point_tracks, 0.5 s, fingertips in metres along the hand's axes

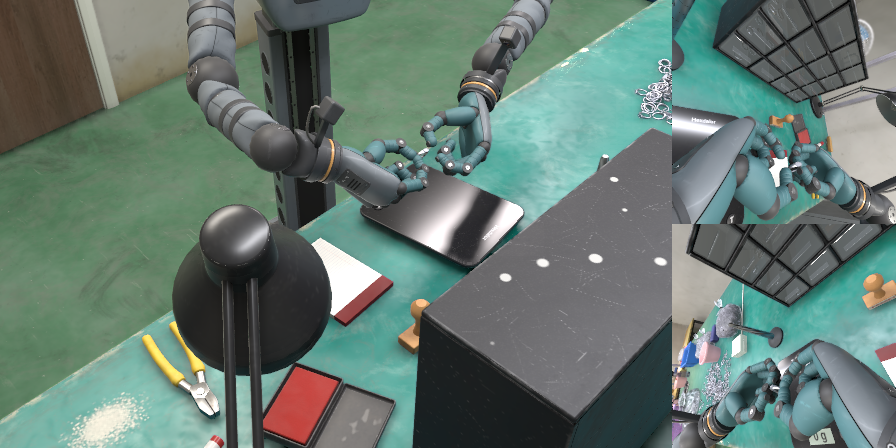R 118 -96 1070, 68 -38 62, 57 81 -13, 0, tips 17 40 107, 19 51 109, 7 44 63, -10 43 56, -22 42 51. L 135 -102 1079, -86 38 -35, -48 -83 28, 4, tips 18 -33 106, 18 -62 108, 6 -44 74, -10 -40 66, -22 -39 60. Camera 1581, -3 -75 -66
0: (362.2, 185.6, 0.996)
1: (413.5, 150.4, 1.071)
2: (421.7, 161.6, 1.069)
3 thumb: (0.017, 0.040, 0.107)
4 index: (0.019, 0.051, 0.109)
5 middle: (0.007, 0.044, 0.063)
6 ring: (-0.010, 0.043, 0.056)
7 little: (-0.022, 0.042, 0.051)
10: (493.4, 124.7, 1.121)
11: (423.9, 145.9, 1.082)
12: (432.6, 159.4, 1.075)
13 thumb: (0.018, -0.033, 0.106)
14 index: (0.018, -0.062, 0.108)
15 middle: (0.006, -0.044, 0.074)
16 ring: (-0.010, -0.040, 0.066)
17 little: (-0.022, -0.039, 0.060)

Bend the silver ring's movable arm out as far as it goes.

0: (362.1, 185.2, 0.997)
1: (413.4, 150.1, 1.072)
2: (421.6, 161.2, 1.070)
3 thumb: (0.020, 0.058, 0.094)
4 index: (0.023, 0.034, 0.095)
10: (485.0, 125.3, 1.122)
11: (417.3, 147.5, 1.079)
12: (426.4, 161.0, 1.073)
14 index: (0.018, -0.061, 0.108)
16 ring: (-0.010, -0.040, 0.065)
17 little: (-0.021, -0.039, 0.059)
